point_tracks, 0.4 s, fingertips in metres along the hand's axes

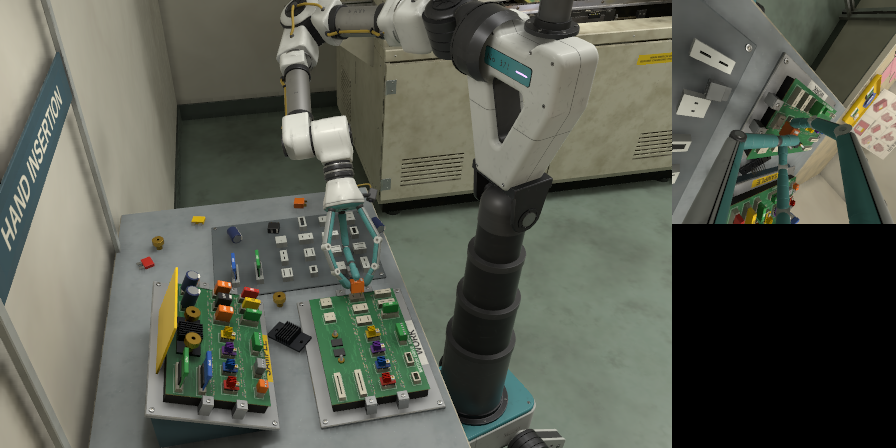R 38 112 1211, 15 99 -9, 16 -11 -98, 25, tips 0 19 186, 18 8 200, -17 7 199. Base. Camera 892, -1 -79 -61
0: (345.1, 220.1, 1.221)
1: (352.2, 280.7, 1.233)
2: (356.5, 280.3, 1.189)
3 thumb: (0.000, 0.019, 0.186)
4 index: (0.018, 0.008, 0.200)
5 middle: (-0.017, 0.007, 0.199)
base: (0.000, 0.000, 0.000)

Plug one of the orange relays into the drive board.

0: (344.5, 221.9, 1.213)
1: (352.6, 281.8, 1.228)
2: (355.4, 283.0, 1.199)
4 index: (0.006, 0.006, 0.197)
5 middle: (-0.006, 0.006, 0.196)
